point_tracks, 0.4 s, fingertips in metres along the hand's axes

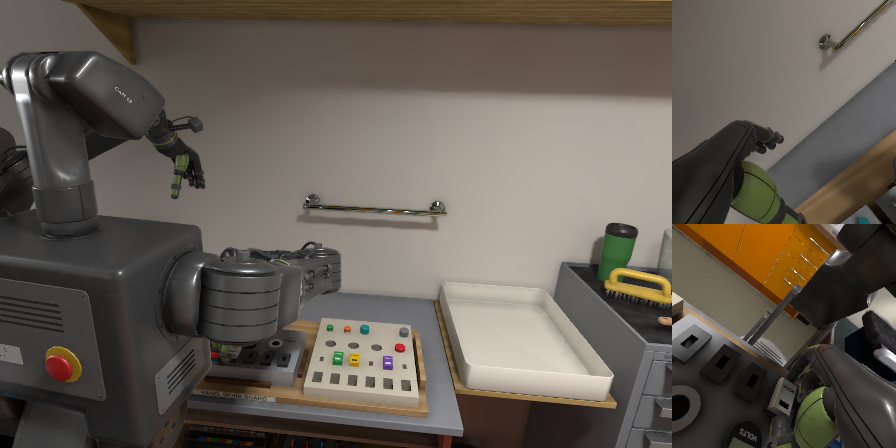R -248 314 997, 0 95 32, -11 32 -94, 27, tips 16 18 107, 16 75 108, 6 44 65, -10 41 58, -22 40 53. L -374 -89 1052, -3 95 31, -22 30 -93, 96, tips 15 12 123, 21 -106 124, 4 -106 125, -13 -107 122, -28 -104 102. Base. Camera 681, 3 -95 -31
0: (227.6, 309.7, 0.959)
1: (235.1, 347.9, 1.019)
2: (228.4, 359.9, 0.975)
3 thumb: (0.016, 0.018, 0.107)
4 index: (0.016, 0.075, 0.108)
5 middle: (0.006, 0.044, 0.065)
6 ring: (-0.010, 0.041, 0.058)
7 little: (-0.022, 0.040, 0.053)
10: (183.4, 139.9, 1.015)
11: (174.1, 193.1, 0.998)
12: (199.4, 183.1, 1.106)
13 thumb: (0.015, 0.012, 0.123)
14 index: (0.021, -0.106, 0.124)
15 middle: (0.004, -0.106, 0.125)
16 ring: (-0.013, -0.107, 0.122)
17 little: (-0.028, -0.104, 0.102)
base: (0.000, 0.000, 0.000)

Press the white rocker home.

0: (226.8, 305.5, 0.949)
1: (234.2, 344.4, 1.009)
2: (227.4, 356.2, 0.965)
4 index: (0.016, 0.076, 0.108)
5 middle: (0.006, 0.044, 0.073)
6 ring: (-0.010, 0.040, 0.064)
7 little: (-0.021, 0.039, 0.057)
